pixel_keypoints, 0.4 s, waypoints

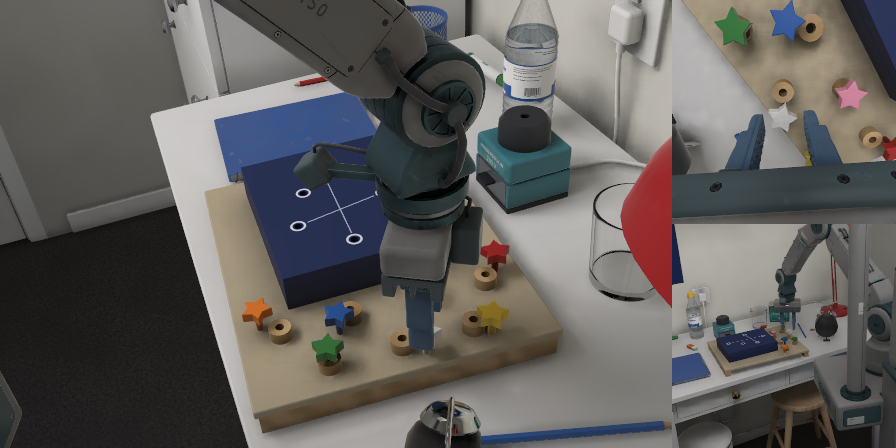R 78 80 666, 9 78 62, 25 -62 75, 36. Camera 554, -10 -78 -61

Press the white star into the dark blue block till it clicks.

R584493515584688513593620512
